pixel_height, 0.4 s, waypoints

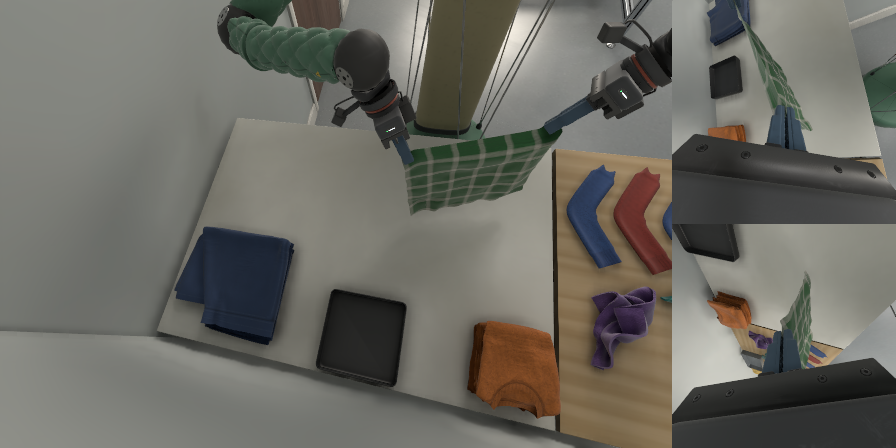R 71 563 356, 38 87 -31, -7 37 93, 2. L 339 535 383, -62 78 -7, 49 45 75, 2. Base. Camera 881, -12 93 36, 99 13 0

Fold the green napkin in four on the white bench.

R408150325498498509498 L550125328497503502498 B500500500
